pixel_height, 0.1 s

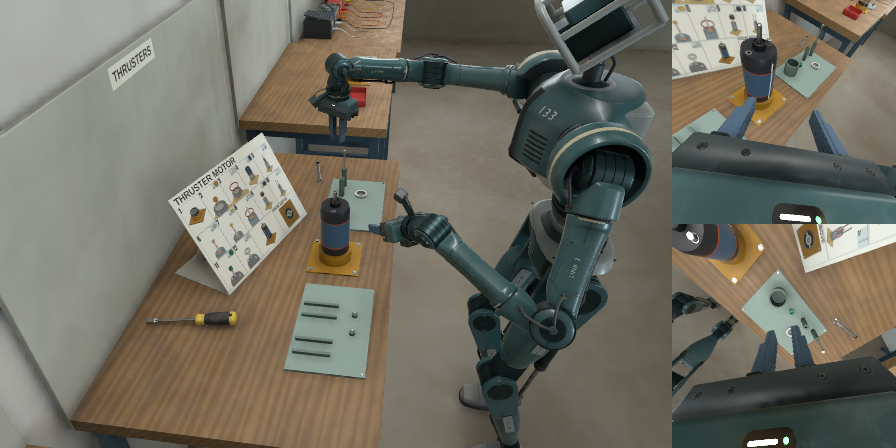R 6 700 1359, -1 100 0, -80 -1 59, 21. L 131 775 1030, -37 50 78, 90 1 43, 75. Base. Camera 990, 0 60 80, 100 0 0

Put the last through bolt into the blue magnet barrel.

R338132276500514500504 L386223215 B500500500
